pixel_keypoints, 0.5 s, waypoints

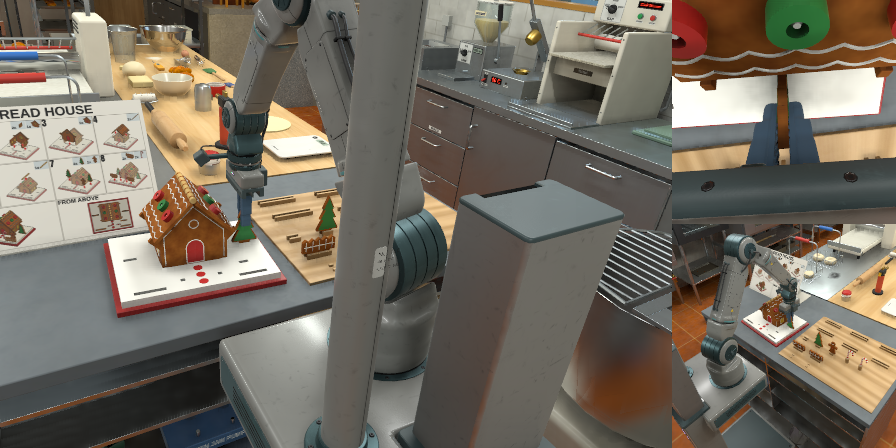R -196 -12 1123, -8 89 46, -45 -44 78, 7. Base. Camera 603, 8 -89 -46

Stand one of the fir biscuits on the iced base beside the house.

R408414502409496504406489499 B500500500
